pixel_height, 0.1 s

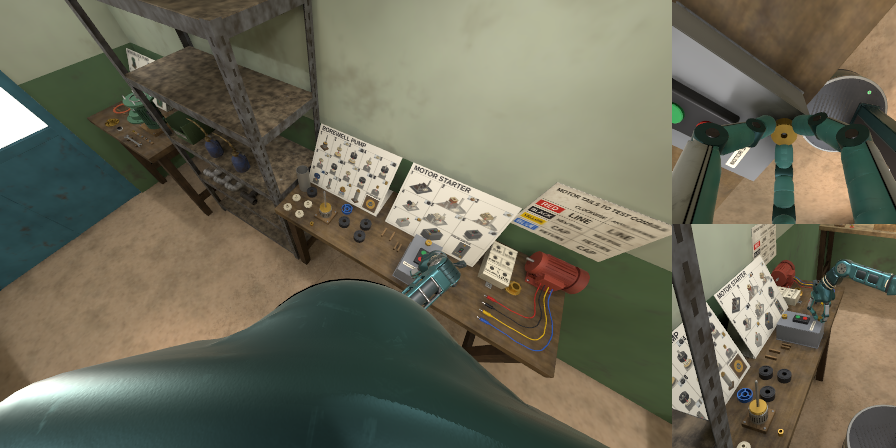R 328 827 269, -1 100 0, -47 0 -88, 20, tips 0 -18 152, 16 9 152, -16 9 152. Base. Camera 926, 0 86 52, 100 0 0

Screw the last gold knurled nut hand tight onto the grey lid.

R422276100500523499485t500510495i486492492m513493493 B500500500
